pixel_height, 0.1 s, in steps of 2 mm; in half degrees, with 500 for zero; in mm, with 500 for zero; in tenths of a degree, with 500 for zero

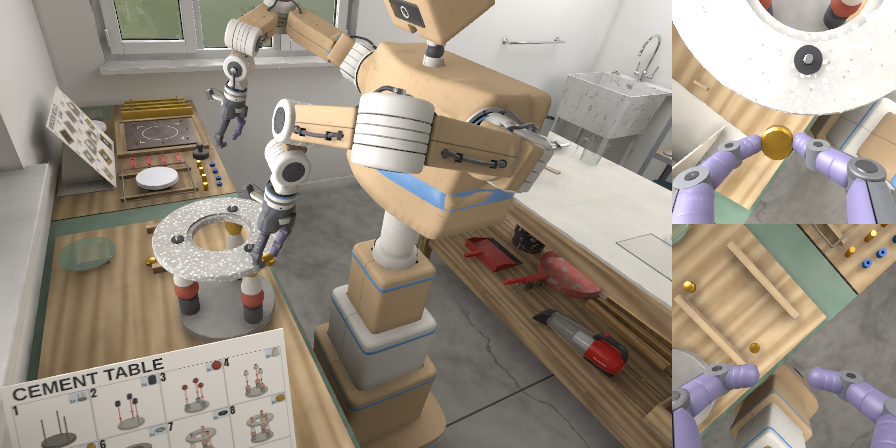R -274 530 1103, -20 98 7, 34 0 94, 37, tips 0 -27 130, 0 27 130. L -91 552 635, -15 98 8, 49 0 87, 23, tips 0 14 145, 0 -25 146. Base. Camera 1634, 5 59 81, 100 -8 0

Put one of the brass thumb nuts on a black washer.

R228142552500500500501t500499500i500500500 L259239548500508500485t500481490i500531487 B500500500
